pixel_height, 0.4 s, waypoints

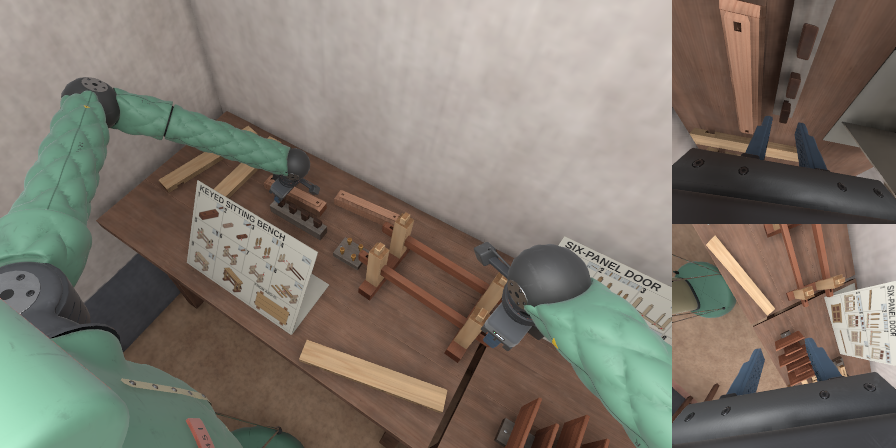R 267 662 240, 9 99 10, 70 -14 70, 58. L -182 1084 831, -29 94 20, -57 0 -82, 33. Base. Camera 1193, -1 83 55, 100 1 0

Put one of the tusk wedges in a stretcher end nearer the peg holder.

R503324531 L281200071501500500500 B500500500
